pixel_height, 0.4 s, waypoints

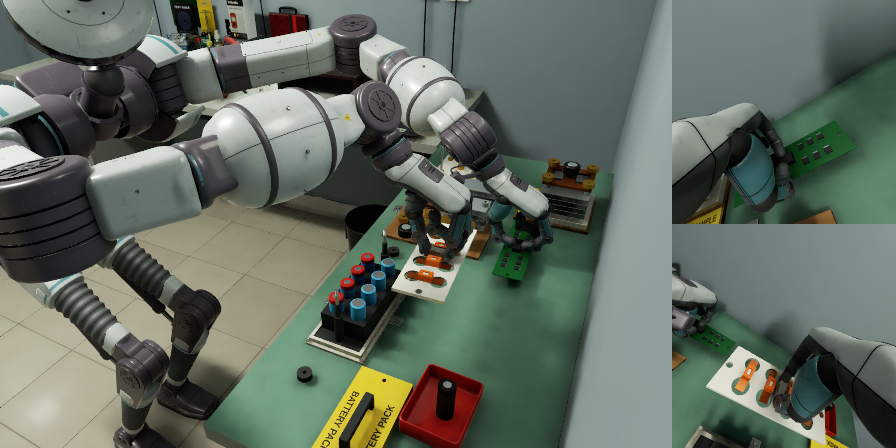R 143 512 706, 0 100 0, 88 -1 -47, 9, tips 21 38 153, 24 79 154, 9 55 80. L 347 646 878, 5 100 -2, -91 6 41, 3, tips 25 -41 133, 28 -72 135, 9 -56 79. Base. Camera 674, -3 54 84, 100 5 0

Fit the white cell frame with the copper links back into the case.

R400244168500500500491t501511497i501490497m500500500 L518246030500500500497t501494498i501508496m500501501 B500500500
